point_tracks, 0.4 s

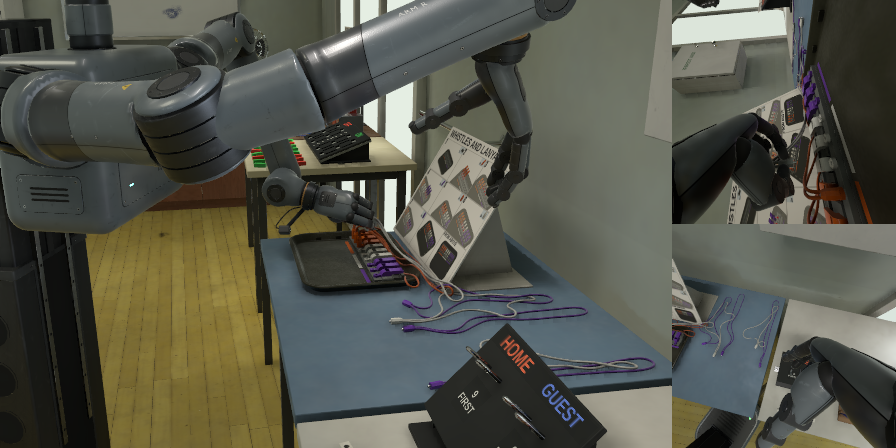R 147 -83 838, -56 61 56, 80 57 18, 96, tips 17 -13 122, 29 106 123, 6 107 125, -18 107 121. L 78 1 1593, 78 36 51, -56 2 83, 0, tips 17 -34 108, 25 -55 109, 6 -44 68, -13 -41 60. Base. Camera 558, -1 -95 -30
0: (529.6, 81.1, 0.772)
1: (420.1, 124.8, 0.828)
2: (494.5, 182.0, 0.849)
3: (0.017, -0.013, 0.122)
4: (0.029, 0.106, 0.123)
5: (0.006, 0.107, 0.125)
6: (-0.018, 0.107, 0.121)
10: (327.8, 203.7, 1.531)
11: (366.6, 223.4, 1.601)
12: (371.8, 223.2, 1.585)
13: (0.017, -0.034, 0.108)
14: (0.025, -0.055, 0.109)
15: (0.006, -0.044, 0.068)
16: (-0.013, -0.041, 0.060)
base: (0.000, 0.000, 0.000)

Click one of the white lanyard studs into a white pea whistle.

0: (529.9, 81.3, 0.772)
1: (420.3, 124.9, 0.828)
2: (494.7, 182.1, 0.849)
4: (0.029, 0.106, 0.124)
10: (322.3, 218.9, 1.543)
11: (361.3, 236.6, 1.614)
12: (366.5, 236.5, 1.597)
13: (0.018, -0.037, 0.106)
14: (0.025, -0.053, 0.108)
